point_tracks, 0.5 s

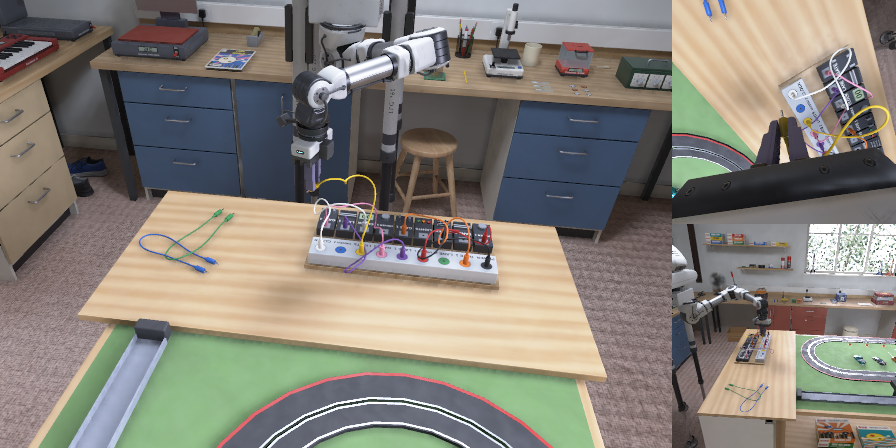R -54 -94 1220, -2 81 58, 42 -52 74, 12. Base. Camera 890, 2 -81 -58
0: (311.4, 134.8, 1.150)
1: (308.5, 185.4, 1.208)
2: (314.8, 179.0, 1.232)
base: (0.000, 0.000, 0.000)

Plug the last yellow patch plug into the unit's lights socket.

0: (321.2, 116.6, 1.102)
1: (321.7, 169.3, 1.164)
2: (324.1, 164.9, 1.180)
